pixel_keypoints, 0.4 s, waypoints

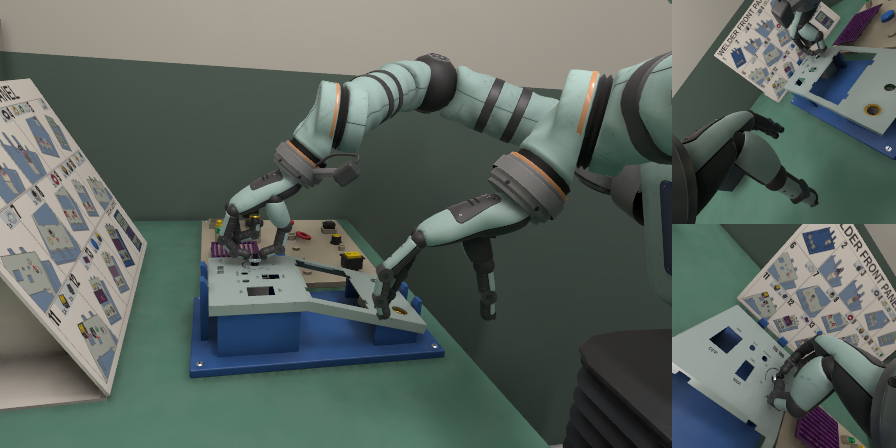R -102 44 608, -7 96 29, -98 -1 -19, 4, tips 14 26 90, 15 48 92, 6 38 53. L 91 75 449, -10 95 29, 99 8 9, 81, tips 13 10 103, 17 -88 105, 3 -88 105. Base. Camera 294, 7 -95 -29

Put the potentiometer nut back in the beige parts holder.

R419405498425549497408549499t500507497i501494496m500500500 L621429500t500501500i500500500m500500500
